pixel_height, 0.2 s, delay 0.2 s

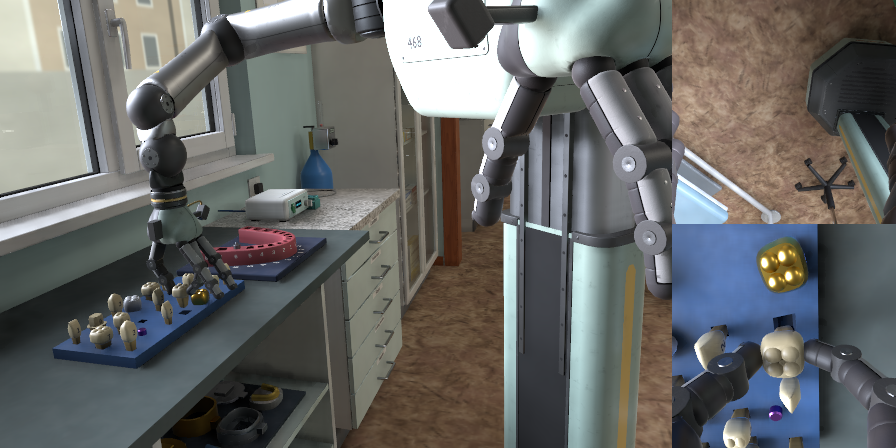R -299 336 966, -1 100 0, 94 1 -35, 23, tips 0 -22 145, 23 89 140, 0 19 146, -23 90 139. L 131 91 324, 0 100 0, -43 0 90, 126, tips 0 76 145, 23 -74 147, 0 -74 147, -23 -74 147. Base. Camera 403, -2 24 97, 100 7 0

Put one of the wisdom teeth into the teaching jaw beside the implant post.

R182246126500528499485t500509497i500494503m500488496r500498501 L573223312 B500500500
